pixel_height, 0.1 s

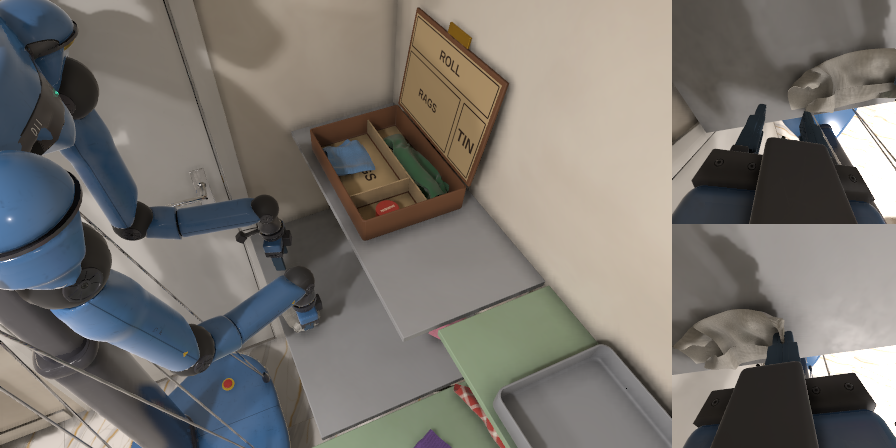R -142 1152 634, -1 100 3, 35 3 -93, 4. L -221 1093 819, 5 100 2, -1 2 -100, 50. Base. Camera 1196, -4 75 65, 100 5 0

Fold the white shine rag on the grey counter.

R305318061499500499501 L277255105503516497504 B500500500
